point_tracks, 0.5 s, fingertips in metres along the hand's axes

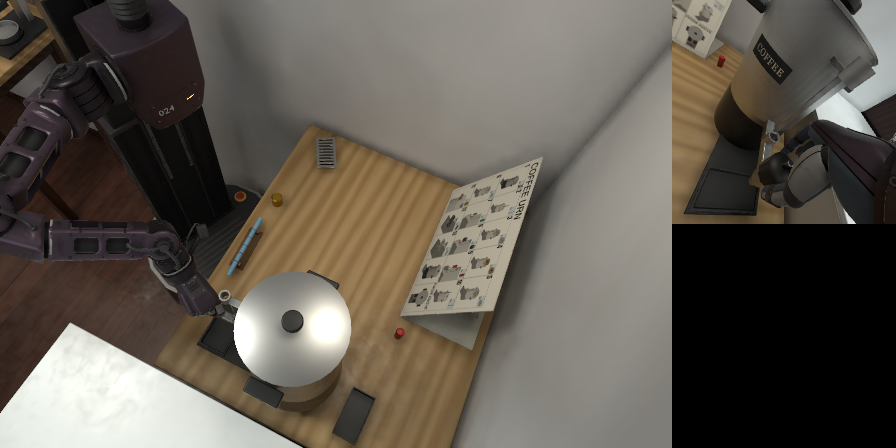R -261 171 990, -6 46 89, 64 70 -32, 27, tips 14 12 105, 14 65 105, 6 37 53, -8 35 47, -18 35 43. Base. Camera 1152, 5 -47 -88
0: (199.9, 284.5, 0.884)
1: (204.9, 295.9, 0.998)
2: (217.3, 312.6, 0.983)
3 thumb: (0.014, 0.012, 0.105)
4 index: (0.014, 0.065, 0.105)
5 middle: (0.006, 0.037, 0.053)
6 ring: (-0.008, 0.035, 0.047)
7 little: (-0.018, 0.035, 0.043)
base: (0.000, 0.000, 0.000)

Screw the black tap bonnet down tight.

0: (199.8, 283.7, 0.884)
1: (199.9, 302.8, 0.989)
2: (222.2, 304.6, 0.990)
3 thumb: (0.013, 0.012, 0.105)
5 middle: (0.006, 0.037, 0.061)
6 ring: (-0.008, 0.034, 0.053)
7 little: (-0.017, 0.033, 0.049)
